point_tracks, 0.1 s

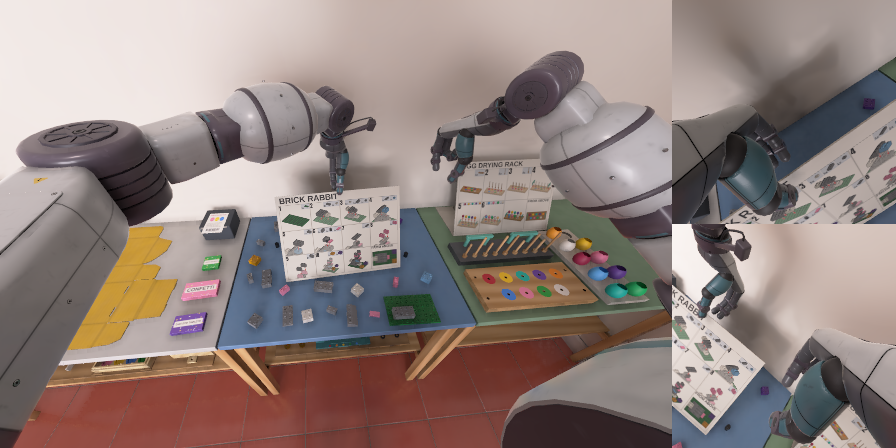R 291 -144 618, 0 72 69, -33 -65 68, 24, tips 21 27 153, 22 89 155, 9 54 92. L 10 -124 758, 3 91 40, 8 40 -91, 36, tips 21 -30 154, 30 -86 154, 5 -87 154. Base. Camera 712, 0 -73 -69
0: (460.3, 123.6, 0.535)
1: (448.8, 173.3, 0.603)
2: (438.2, 165.3, 0.633)
3: (0.021, 0.027, 0.153)
4: (0.022, 0.089, 0.155)
5: (0.009, 0.054, 0.092)
10: (337.1, 147.1, 0.710)
11: (338.9, 187.5, 0.733)
12: (337.4, 183.2, 0.784)
13: (0.021, -0.030, 0.154)
14: (0.030, -0.086, 0.154)
15: (0.005, -0.087, 0.154)
base: (0.000, 0.000, 0.000)

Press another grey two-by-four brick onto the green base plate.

0: (460.4, 123.6, 0.535)
1: (448.9, 173.4, 0.603)
2: (438.3, 165.3, 0.633)
4: (0.022, 0.088, 0.155)
10: (337.4, 143.2, 0.689)
11: (338.8, 184.2, 0.731)
12: (337.3, 177.6, 0.777)
14: (0.030, -0.087, 0.154)
